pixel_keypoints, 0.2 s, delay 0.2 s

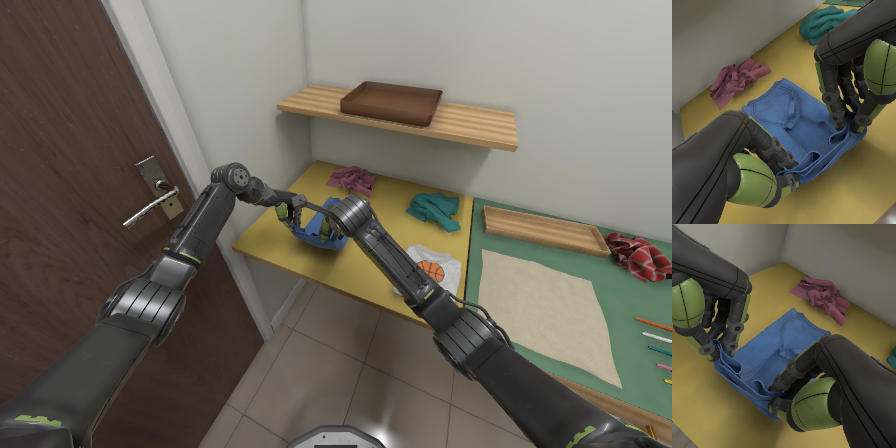R -33 31 690, -32 64 70, 15 -70 70, 0, tips 15 37 125, 23 51 126, 4 53 126, -13 47 122, -28 49 109. L -118 4 719, 18 80 58, -64 54 -55, 0, tips 16 -37 125, 22 -52 126, 4 -53 125, -12 -47 121, -27 -49 110. Base. Head 0 44. Camera 601, 0 -72 -69

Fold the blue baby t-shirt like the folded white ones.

R504462493487512492490505493t501519493i497489495m500495498r500501500 L446437492457495495460492489t501482493i498510496m500503499r500500501l500500500 B500500500 E500500
